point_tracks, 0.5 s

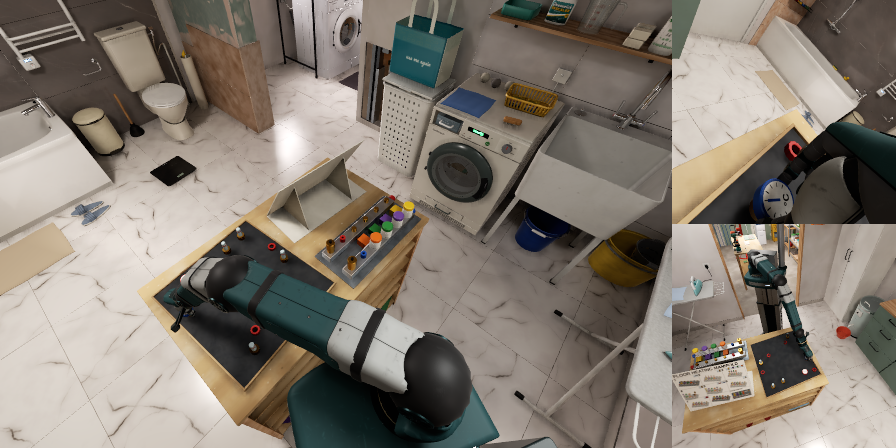R -496 282 996, 0 62 79, -89 -36 28, 23, tips 15 20 125, 15 72 126, 7 44 74. Base. Head -18 52. Camera 1001, 0 -62 -79
0: (168.6, 292.8, 0.901)
1: (189.3, 311.5, 0.990)
2: (179.5, 305.9, 1.002)
3: (0.015, 0.020, 0.125)
4: (0.015, 0.072, 0.126)
5: (0.007, 0.044, 0.074)
base: (0.000, 0.000, 0.000)
head: (-0.317, 0.904)

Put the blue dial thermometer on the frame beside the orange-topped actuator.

0: (165.9, 289.6, 0.885)
1: (185.2, 307.8, 0.976)
2: (179.2, 304.3, 0.983)
3: (0.016, 0.036, 0.121)
4: (0.017, 0.055, 0.122)
5: (0.007, 0.044, 0.070)
